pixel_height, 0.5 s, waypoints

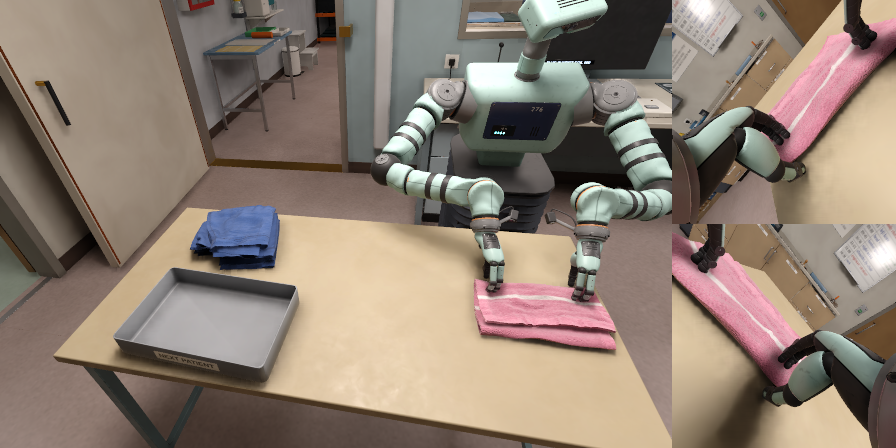R 330 634 597, -1 99 -17, -8 -17 -98, 39, tips 13 14 104, 17 65 105, 3 65 106. L 507 634 562, -5 99 -16, 29 17 94, 39, tips 13 -14 104, 18 -65 105, 3 -65 105. Base. Camera 653, -3 60 80, 100 5 0

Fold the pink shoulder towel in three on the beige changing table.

R489282015500500500501t500500501i501499500m500500500 L573289017500500500501t500500500i501500500m501500500
